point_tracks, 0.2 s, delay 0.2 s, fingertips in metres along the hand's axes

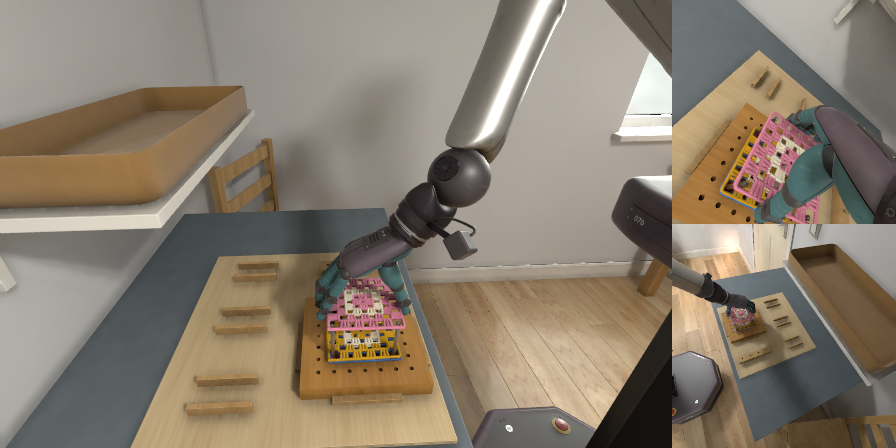R 40 131 512, -2 88 48, -100 1 -5, 96, tips 15 -17 121, 21 110 122, 4 105 125, -13 107 121, -27 99 105. Base. Camera 1263, -1 -87 -49
0: (366.5, 241.8, 0.454)
1: (399.4, 308.3, 0.515)
2: (323.2, 310.1, 0.509)
3 thumb: (0.015, -0.017, 0.121)
4 index: (0.021, 0.110, 0.122)
5 middle: (0.004, 0.105, 0.125)
6 ring: (-0.013, 0.107, 0.121)
7 little: (-0.027, 0.099, 0.105)
base: (0.000, 0.000, 0.000)

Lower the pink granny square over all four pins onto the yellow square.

0: (366.5, 245.0, 0.457)
1: (398.7, 310.7, 0.518)
2: (323.9, 312.4, 0.512)
3 thumb: (0.014, -0.012, 0.122)
4 index: (0.021, 0.104, 0.125)
5 middle: (0.004, 0.102, 0.126)
6 ring: (-0.013, 0.105, 0.122)
7 little: (-0.028, 0.100, 0.105)
